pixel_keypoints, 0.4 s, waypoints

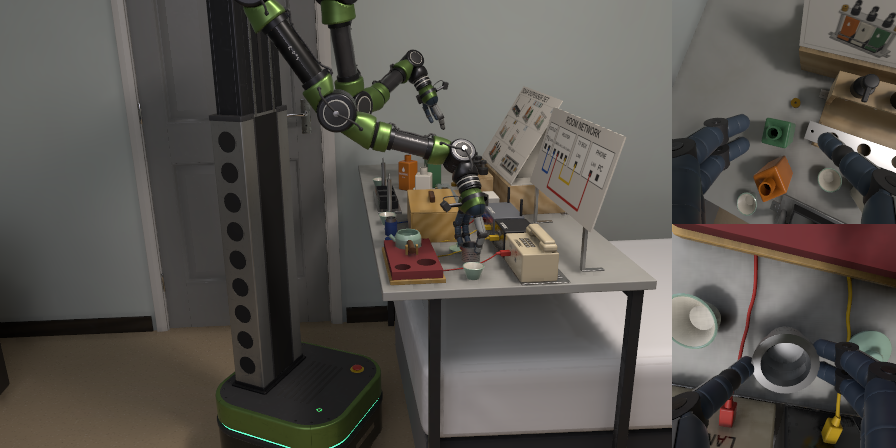R 357 54 1724, 5 95 30, -31 -27 91, 52, tips 0 -34 145, 12 34 146, -12 35 146. L 374 -376 2389, 39 73 56, 27 48 -83, 62, tips 0 40 145, 12 -39 147, -12 -39 147. Base. Camera 654, -4 -95 -31

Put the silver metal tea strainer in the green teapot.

R617418496621488500610480493t500510498i500490498m500490498 L590305500t500500500i500500501m500500501 B500500500
